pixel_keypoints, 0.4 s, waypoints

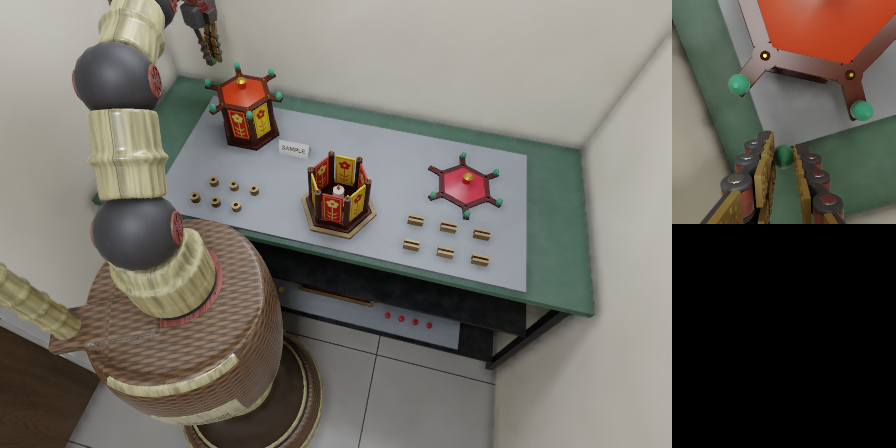R -386 -518 1297, -2 53 85, -49 73 -47, 15. Base. Camera 1039, 2 -54 -84

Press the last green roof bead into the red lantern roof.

R391187459400242460397248465 B500500500
